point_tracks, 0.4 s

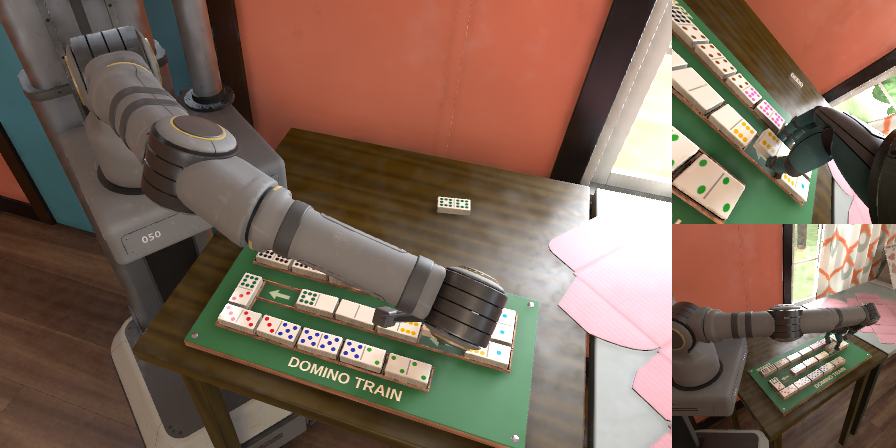R 145 136 689, 2 70 71, 33 -67 66, 23, tips 12 22 105, 18 57 105, 4 58 105. Base. Camera 637, -2 -70 -71
0: (458.5, 267.1, 0.604)
1: (441.4, 338.5, 0.675)
2: (447.7, 312.4, 0.703)
3: (0.012, 0.022, 0.105)
4: (0.018, 0.057, 0.105)
5: (0.004, 0.058, 0.105)
base: (0.000, 0.000, 0.000)

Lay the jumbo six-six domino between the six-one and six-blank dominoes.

0: (457.2, 273.4, 0.609)
1: (441.8, 339.1, 0.685)
2: (445.2, 321.8, 0.704)
3: (0.014, 0.037, 0.101)
4: (0.018, 0.048, 0.103)
5: (0.004, 0.052, 0.104)
